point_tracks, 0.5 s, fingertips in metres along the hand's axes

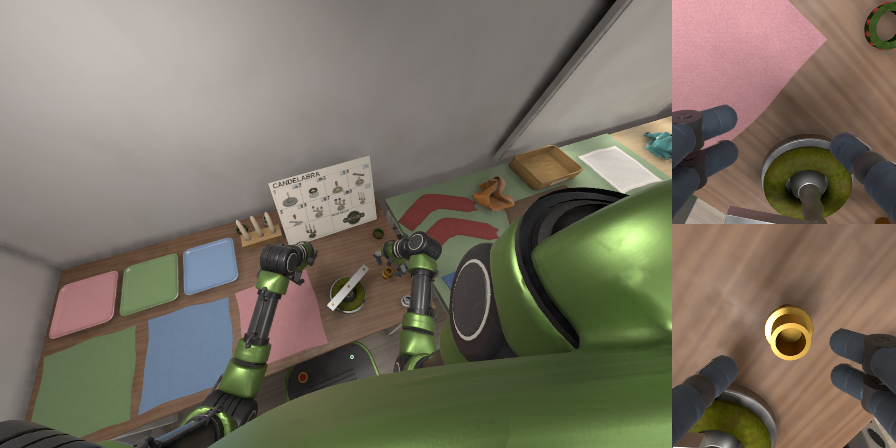R 198 158 916, 3 54 84, 86 41 -29, 55, tips 0 -37 146, 12 35 147, -12 36 146. L -105 159 845, 0 53 85, 54 -71 45, 55, tips 0 37 145, 12 -36 146, -12 -35 146. Base. Head -20 58. Camera 969, 0 -53 -85
0: (393.8, 251.1, 0.815)
1: (378.9, 260.8, 0.927)
2: (397.6, 270.2, 0.905)
3 thumb: (0.000, -0.037, 0.146)
4 index: (0.012, 0.035, 0.147)
5 middle: (-0.012, 0.036, 0.146)
10: (300.3, 254.7, 0.743)
11: (310.8, 260.8, 0.862)
12: (297.8, 278.2, 0.828)
13 thumb: (0.000, 0.037, 0.145)
14 index: (0.012, -0.036, 0.146)
15 middle: (-0.012, -0.035, 0.146)
base: (0.000, 0.000, 0.000)
head: (-0.350, 1.013)

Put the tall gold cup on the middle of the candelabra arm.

0: (393.0, 257.5, 0.849)
1: (378.9, 266.1, 0.961)
2: (396.9, 275.1, 0.939)
5 middle: (-0.012, 0.035, 0.146)
10: (300.3, 254.7, 0.743)
11: (310.8, 260.7, 0.862)
12: (297.7, 278.2, 0.828)
head: (-0.352, 1.013)
